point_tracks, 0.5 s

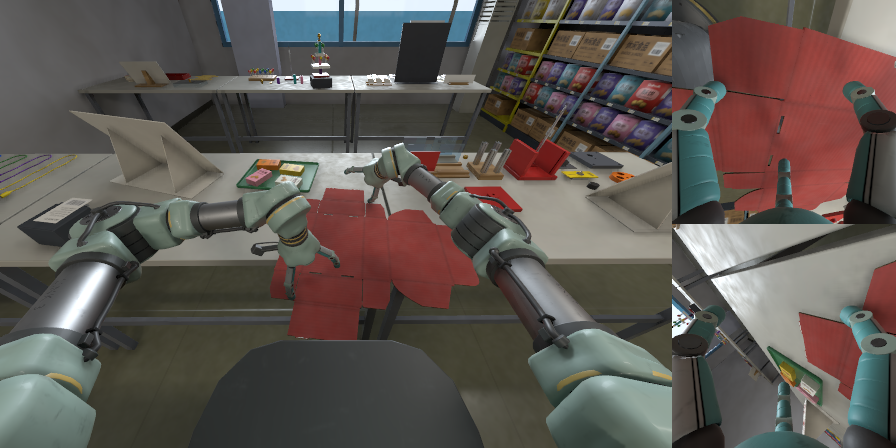R 111 -161 819, -19 1 98, -75 65 -15, 138, tips 0 -78 147, 66 37 147, -67 39 147. L -76 115 584, 7 61 79, -60 -61 52, 140, tips 0 78 147, 68 -38 147, -68 -39 146. Base. Head 0 42. Camera 507, 0 -73 -68
0: (378.0, 171.0, 0.701)
1: (381.0, 165.7, 0.831)
2: (349.5, 192.4, 0.806)
3: (0.000, -0.078, 0.147)
4: (0.066, 0.037, 0.147)
5: (-0.067, 0.039, 0.147)
10: (296.4, 242.2, 0.489)
11: (290.6, 246.8, 0.625)
12: (323.3, 290.8, 0.542)
13: (0.000, 0.078, 0.147)
14: (0.068, -0.038, 0.147)
15: (-0.068, -0.039, 0.146)
base: (0.000, 0.000, 0.000)
head: (0.000, 0.742)

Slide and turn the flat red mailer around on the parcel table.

0: (373.3, 172.0, 0.703)
1: (376.8, 165.1, 0.832)
2: (344.6, 192.5, 0.808)
4: (0.069, 0.042, 0.146)
10: (317.6, 253.1, 0.468)
11: (310.1, 254.3, 0.607)
12: (341.3, 304.8, 0.517)
13: (0.000, 0.078, 0.146)
14: (0.067, -0.039, 0.147)
15: (-0.067, -0.039, 0.146)
